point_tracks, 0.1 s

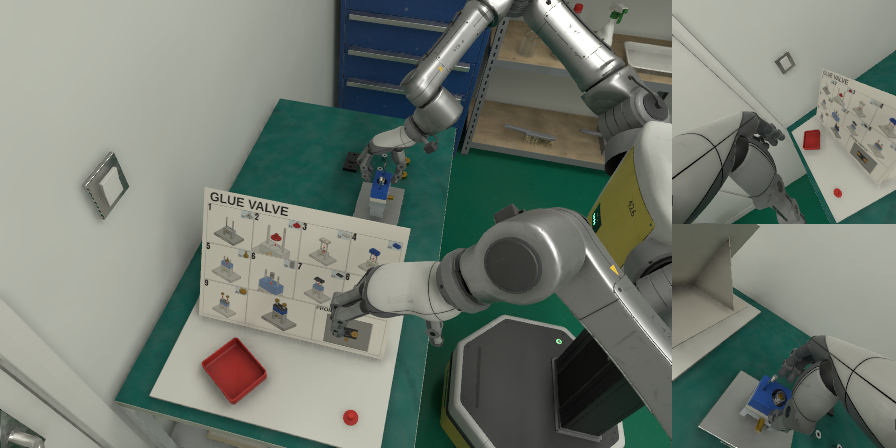R 114 -117 1192, -4 71 71, -97 -20 14, 49, tips 13 18 134, 25 83 135, 6 83 135, -12 83 131. L 71 128 613, -2 64 77, 97 19 -14, 104, tips 9 10 133, 25 -112 135, 7 -113 135, -11 -113 131. Base. Camera 963, 2 -64 -77
0: (385.7, 136.6, 1.107)
1: (393.6, 178.9, 1.187)
2: (366.8, 173.9, 1.197)
3: (0.013, 0.018, 0.134)
4: (0.025, 0.083, 0.135)
5: (0.006, 0.083, 0.135)
6: (-0.012, 0.083, 0.131)
10: (401.0, 268.9, 0.521)
11: (437.3, 332.0, 0.604)
12: (343.0, 311.3, 0.621)
13: (0.009, 0.010, 0.133)
14: (0.025, -0.112, 0.135)
15: (0.007, -0.113, 0.135)
16: (-0.011, -0.113, 0.131)
base: (0.000, 0.000, 0.000)

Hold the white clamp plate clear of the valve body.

0: (384.9, 146.5, 1.130)
1: (392.7, 187.4, 1.210)
2: (366.3, 182.4, 1.219)
6: (-0.011, 0.083, 0.131)
10: (401.1, 268.8, 0.521)
11: (437.4, 331.9, 0.604)
12: (343.1, 311.2, 0.621)
